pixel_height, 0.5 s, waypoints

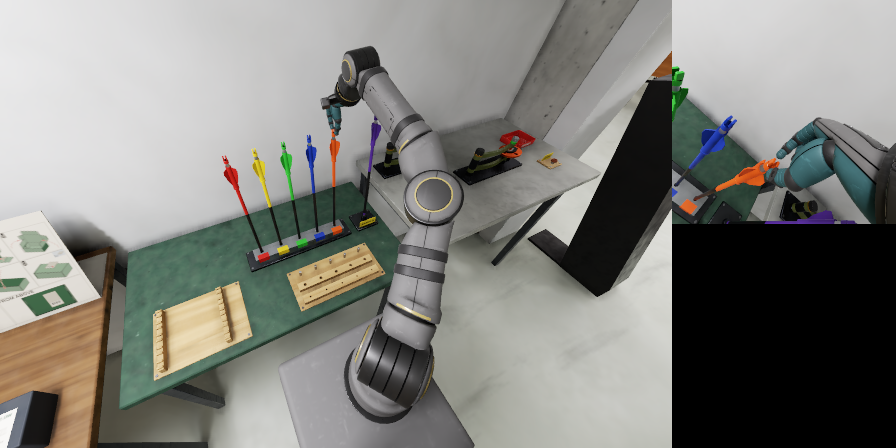R -5 372 671, -1 100 2, -40 -2 92, 8, tips 13 25 105, 13 54 106, 5 37 63. Base. Camera 825, 0 76 65, 100 0 0

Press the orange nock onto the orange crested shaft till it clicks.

R358118487498496499501t500500500i500500500m500500500 B500500500
